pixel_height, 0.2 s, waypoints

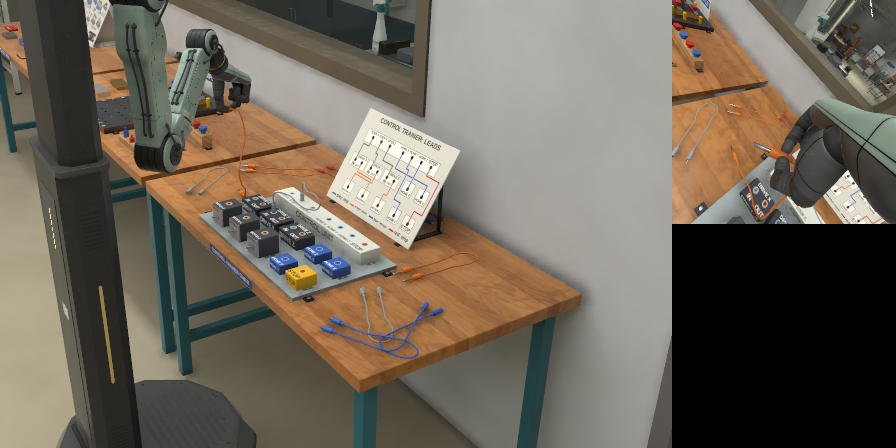R -297 768 2292, 0 100 1, 56 0 83, 1, tips 24 41 129, 24 68 131, 8 55 75, -13 52 67. Base. Camera 1078, 0 44 90, 100 -1 0

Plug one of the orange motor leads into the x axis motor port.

R232117304489500485499t502516491i503484491m500500500r500500500
